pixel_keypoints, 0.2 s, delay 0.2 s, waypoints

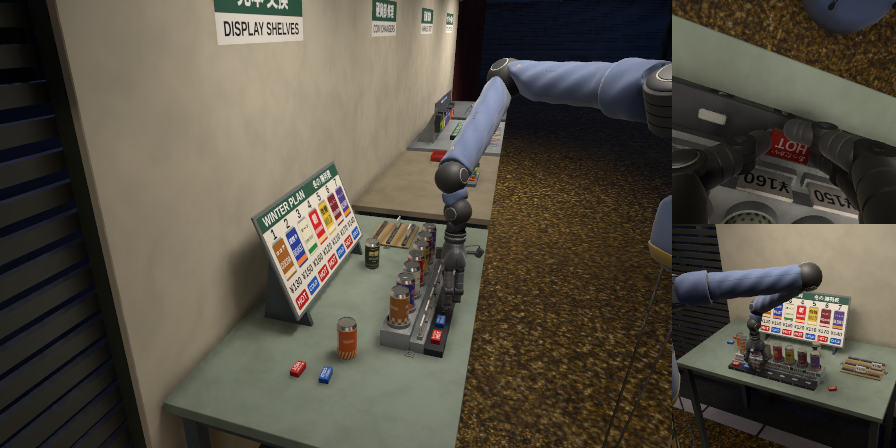R 333 214 1381, -1 94 33, -8 33 -94, 23, tips 0 -23 175, 15 9 172, -15 36 179. Base. Camera 797, -1 -92 -38

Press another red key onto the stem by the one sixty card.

R614553507610604503611612512t500519492i500500500m500466489 B500500499
